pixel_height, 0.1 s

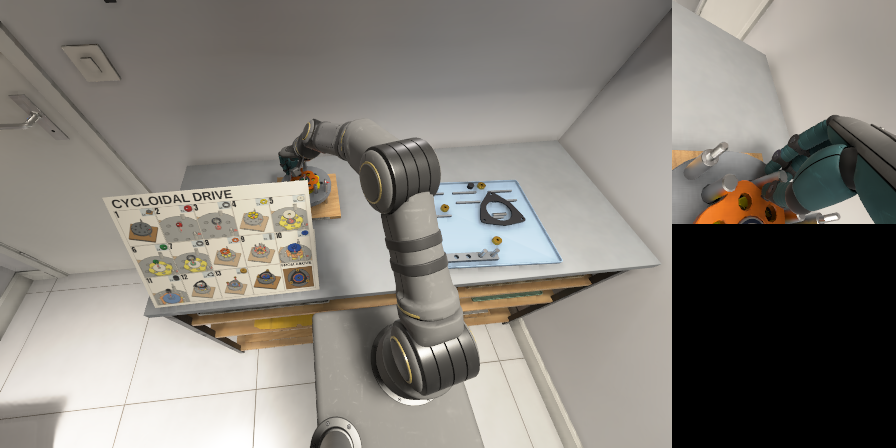R -133 582 572, -3 100 5, -77 -5 64, 3, tips 13 30 105, 21 47 106, 5 45 106. Base. Head -6 57. Camera 690, 0 83 55, 100 0 0

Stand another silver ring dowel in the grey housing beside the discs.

R291172105500500500497t501507498i498494498m500498499 B500500500
